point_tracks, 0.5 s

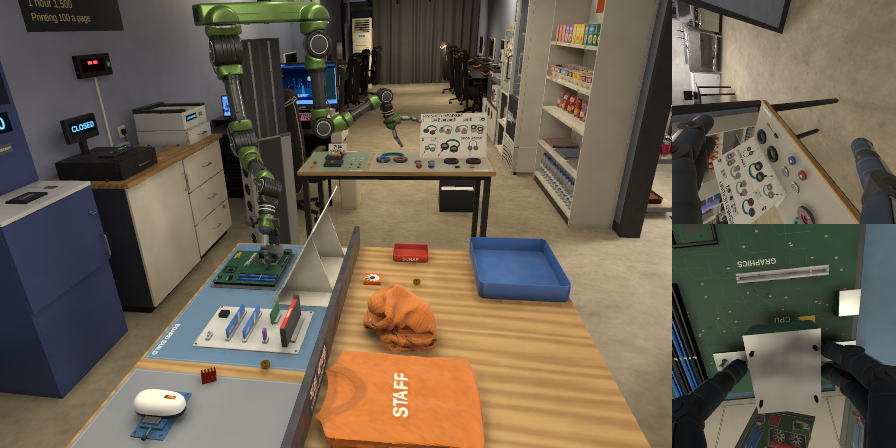R -243 101 1678, 6 91 41, 17 -42 89, 69, tips 0 -44 145, 12 42 146, -12 42 146. L 377 -468 2314, 80 47 37, -57 80 21, 126, tips 0 75 145, 12 -74 147, -12 -74 147. Base. Camera 1624, -5 -92 -39
0: (265.7, 220.8, 1.628)
1: (266.0, 255.9, 1.638)
2: (273.2, 244.6, 1.718)
3: (0.000, -0.044, 0.145)
4: (0.012, 0.042, 0.146)
5: (-0.012, 0.042, 0.146)
10: (390.8, 118.7, 2.270)
11: (400.0, 143.6, 2.329)
12: (417.1, 119.8, 2.299)
13: (0.000, 0.075, 0.145)
14: (0.012, -0.074, 0.147)
15: (-0.012, -0.074, 0.147)
base: (0.000, 0.000, 0.000)

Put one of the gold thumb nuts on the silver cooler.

0: (265.4, 215.2, 1.622)
1: (266.2, 249.7, 1.637)
2: (272.3, 240.1, 1.706)
3: (0.000, -0.036, 0.146)
4: (0.012, 0.034, 0.146)
5: (-0.012, 0.034, 0.146)
10: (390.8, 118.7, 2.270)
11: (399.9, 143.6, 2.329)
12: (417.1, 119.8, 2.298)
